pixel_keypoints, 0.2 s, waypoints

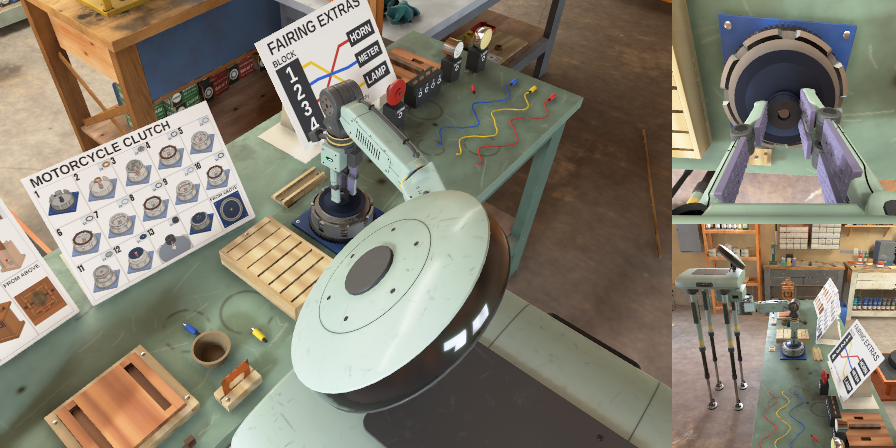R 13 -78 1342, 1 69 72, 62 -57 54, 31. Base. Camera 1837, -1 -70 -72

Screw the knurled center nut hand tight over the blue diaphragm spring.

R505387501500462495509435506 B500500500
